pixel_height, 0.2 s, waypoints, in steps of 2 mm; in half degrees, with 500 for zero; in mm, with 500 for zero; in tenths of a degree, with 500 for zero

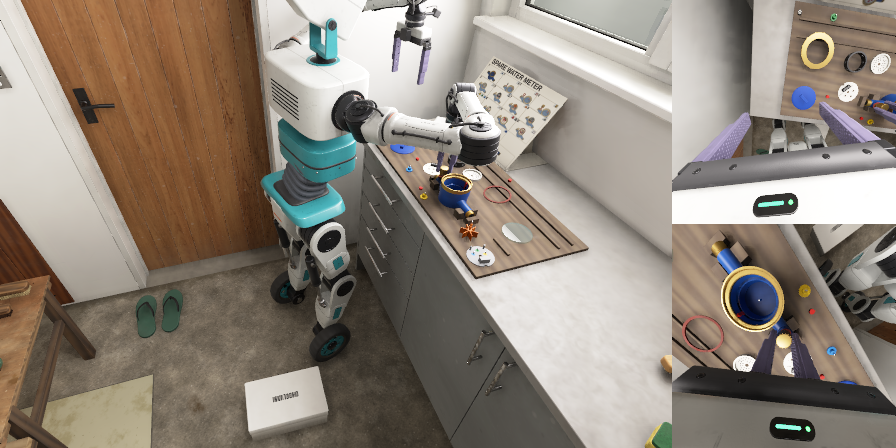R 373 724 1074, 0 100 0, -88 0 47, 26. L 268 538 1407, 0 100 0, 56 0 -83, 128. Base. Camera 1719, 1 67 74, 100 -2 0

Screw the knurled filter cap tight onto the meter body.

R445163508500500500494 L406073591 B500500500
